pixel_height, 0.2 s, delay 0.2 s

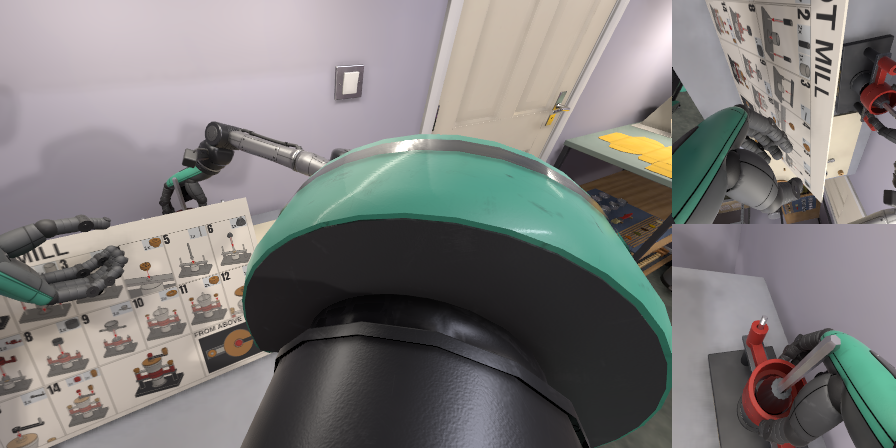R -333 445 566, -4 97 -22, -98 0 19, 64, tips 15 6 124, 23 86 125, 6 85 125, -10 43 56, -22 42 51. L -301 282 303, 53 17 83, 4 -98 18, 30, tips 15 -24 124, 21 -69 126, 4 -69 125, -12 -70 122, -28 -72 109. Base. Head -73 38. Camera 565, 3 62 78, 100 -4 0

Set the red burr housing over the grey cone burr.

R186216120500500500515t500493500i500508500m500509500r500498502l500499501 L102239283500500500501t500500500i500501500m500500500l500500500 B500500500
